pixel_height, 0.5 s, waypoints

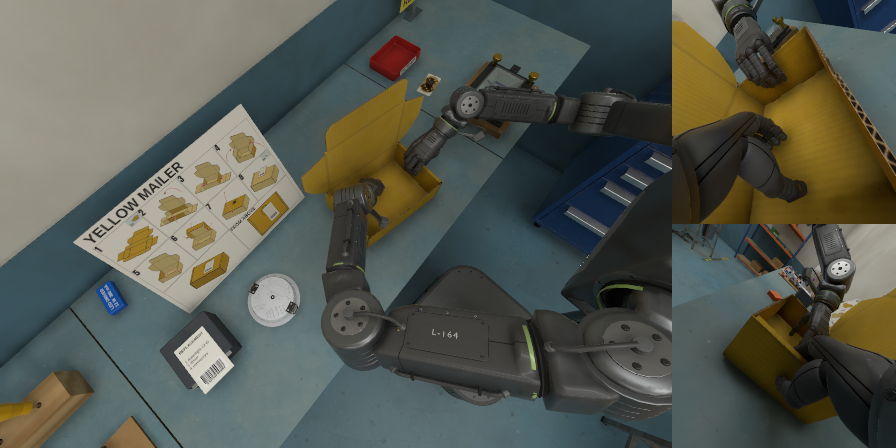R 210 761 473, -14 99 -10, -76 -17 -63, 2, tips 15 40 98, 18 55 105, 2 55 104, -11 55 103, -23 56 92. L 78 785 383, -1 100 2, -50 1 -87, 59, tips 12 -5 104, 18 -77 105, 4 -77 105, -10 -77 102, -23 -79 90. Base. Camera 800, -3 93 38, 100 3 0

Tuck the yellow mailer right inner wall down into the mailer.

R419168031491502509498t504525482i499476489m501489496r501491497l501494499 L371202011500501499502t500502501i499501500m500500499r500500500l500500500 B500500501
